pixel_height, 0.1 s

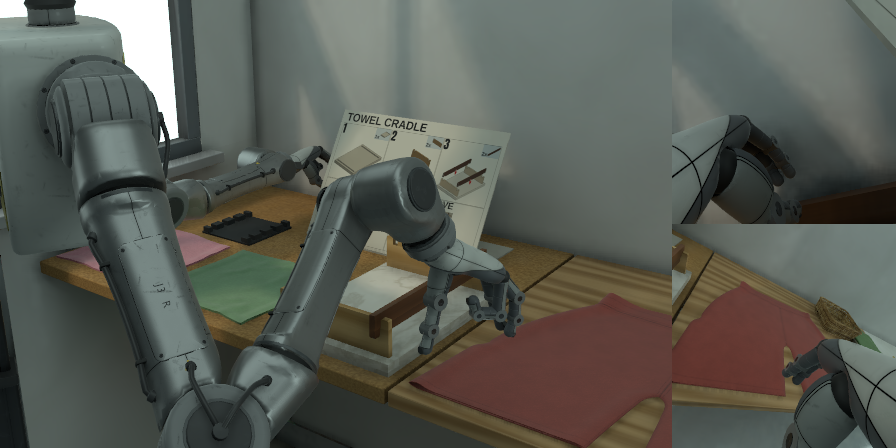R 156 496 991, 0 100 0, 92 0 40, 104, tips 9 -10 133, 26 112 135, 7 113 135, -11 44 72. L -17 602 2043, 61 73 29, -32 57 -76, 24, tips 15 -31 134, 25 -71 136, 7 -71 135, -11 -43 71. Base. Camera 672, -1 33 94, 100 2 0

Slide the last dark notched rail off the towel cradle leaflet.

R464332175500500500500t500500500i500500500r500500500 L334180068500500500499t500500500i500501500r500499499 B500500500
